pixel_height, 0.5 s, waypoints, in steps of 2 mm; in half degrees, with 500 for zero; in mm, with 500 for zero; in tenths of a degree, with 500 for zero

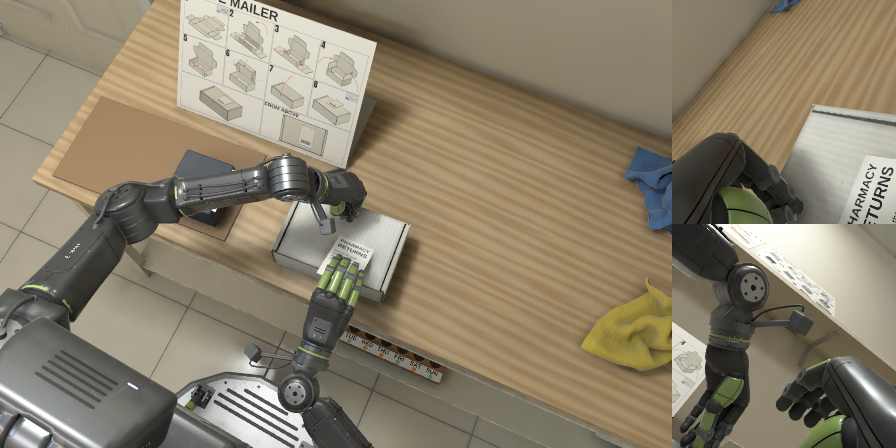R 2 1112 346, 34 38 86, 14 -92 35, 48, tips 15 16 124, 21 79 125, 4 79 125, -13 80 122, -28 82 109. L 20 1167 483, 2 99 -12, -87 -5 -49, 0, tips 15 -47 122, 22 -51 126, 6 -48 124, -12 -51 121, -28 -53 109. Base. Camera 2058, 0 93 37, 100 0 0

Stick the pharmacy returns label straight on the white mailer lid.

R337273472500500500496t500499500i500495500m500495500r500495500l500495500 L343211453500501500500t500493495i499507497m498501500r500500500l500501500 B500500500
